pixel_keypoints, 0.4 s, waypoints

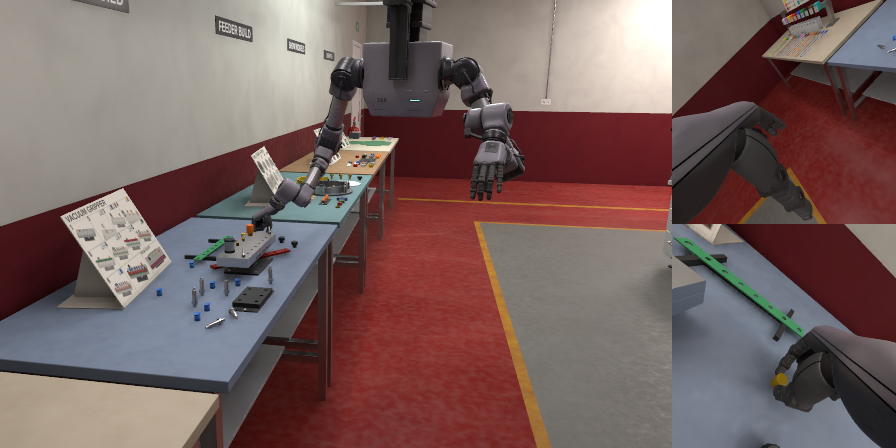R -294 53 2225, -1 97 24, -99 -5 16, 2, tips 13 34 124, 22 59 125, 5 44 69, -11 40 61, -27 38 56. L 394 -88 1524, -1 97 24, 41 -22 89, 96, tips 15 12 123, 26 -105 124, 5 -106 125, -16 -106 122, -40 -102 103. Base. Camera 615, 1 -97 -24

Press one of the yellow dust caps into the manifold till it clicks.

R421459472423505473421505472t504515496i499485494m500500496r500500497l500501497 Li500500500m500500500 B500500500
